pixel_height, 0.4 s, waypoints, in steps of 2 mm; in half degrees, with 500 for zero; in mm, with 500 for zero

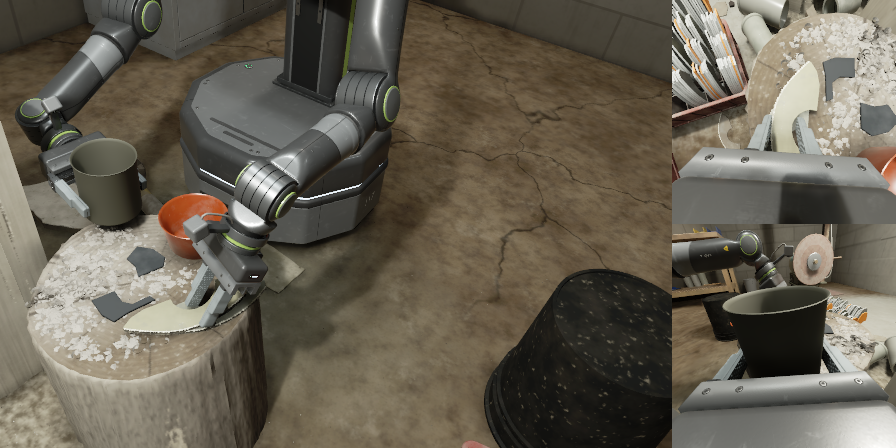R -298 626 716, 74 17 -65, -66 0 -75, 94. L -124 669 529, -40 86 -30, -60 0 80, 34. Camera 989, 7 67 74, 99 -11 0

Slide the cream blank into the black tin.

R111193182500500500494 L201304164501501500493
